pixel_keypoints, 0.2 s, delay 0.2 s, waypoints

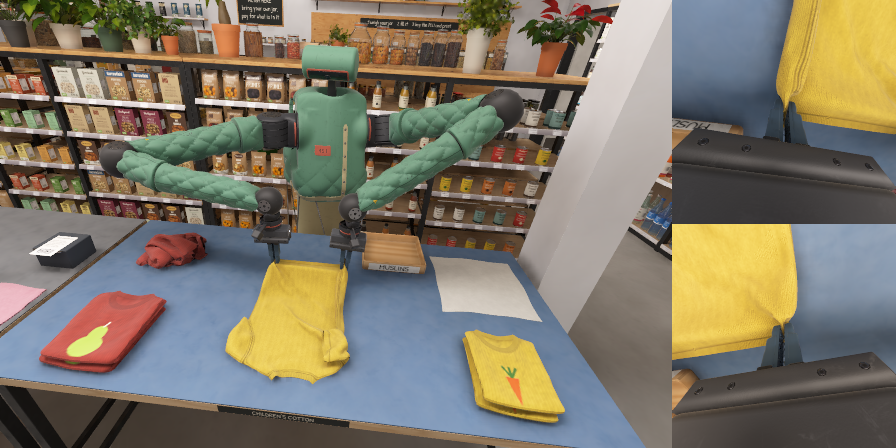R -203 117 1059, 1 90 43, -100 -3 9, 4. L 27 137 1045, -12 89 45, -99 -15 3, 5. Base. Camera 711, 5 -87 -49

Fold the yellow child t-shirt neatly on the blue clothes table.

R439509555447555550437555551 L512519554503562552512565552 B500500500
